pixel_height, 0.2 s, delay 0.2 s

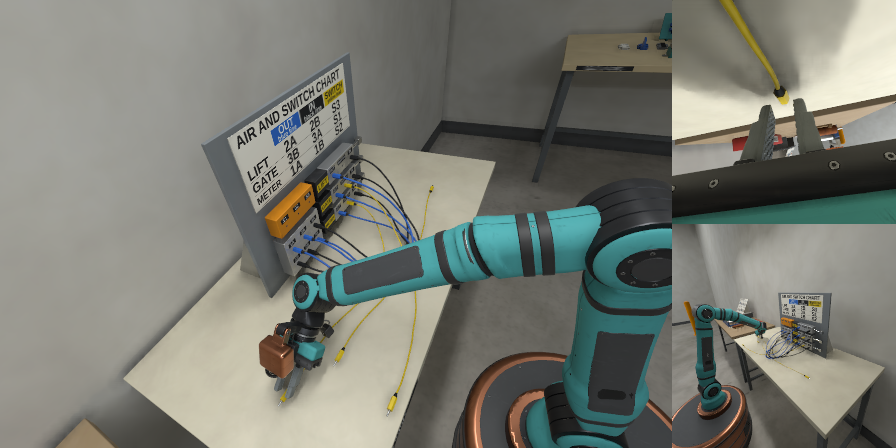R -213 728 302, -40 66 -64, 85 0 -53, 22. Camera 756, -9 65 75, 99 13 0

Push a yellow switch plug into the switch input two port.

R285390015500499500500
